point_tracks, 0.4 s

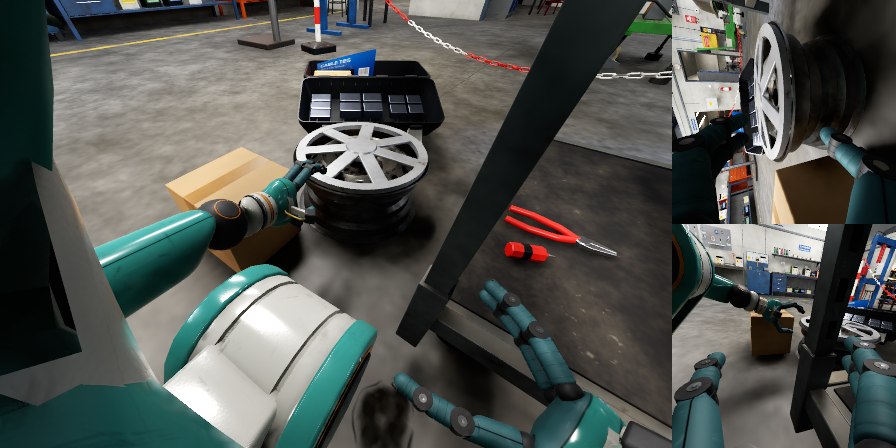R 130 124 265, -59 -53 61, 79 -53 31, 126, tips 0 -75 146, 12 74 147, -12 74 147. L -49 -73 534, 48 -31 82, -19 87 45, 80, tips 0 49 146, 12 -48 147, -12 -48 147. Head 37 46. Camera 562, 0 -69 -72
0: (590.4, 461.1, 0.192)
1: (407.9, 386.8, 0.242)
2: (494.1, 295.6, 0.288)
3: (0.000, -0.075, 0.146)
4: (0.012, 0.074, 0.147)
5: (-0.012, 0.074, 0.147)
10: (275.2, 203.5, 0.436)
11: (309.2, 210.2, 0.556)
12: (316.2, 167.8, 0.512)
13: (0.000, 0.049, 0.146)
14: (0.012, -0.048, 0.147)
15: (-0.012, -0.048, 0.147)
head: (0.647, 0.803)

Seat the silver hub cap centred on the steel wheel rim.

10: (270.0, 198.2, 0.429)
11: (306.4, 207.4, 0.549)
12: (314.2, 164.0, 0.504)
